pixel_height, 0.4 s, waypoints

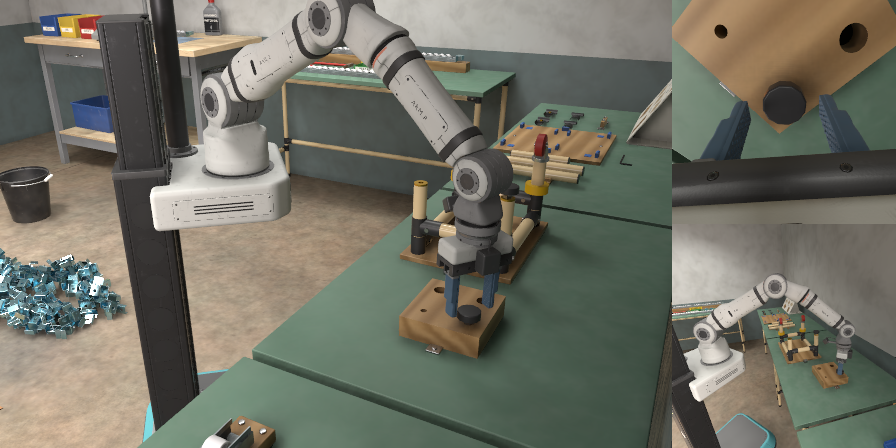R 211 537 886, -1 100 1, 92 0 39, 60. Base. Camera 614, -1 40 92, 100 2 0

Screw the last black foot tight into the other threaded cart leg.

R468312058500500500500 B500500500
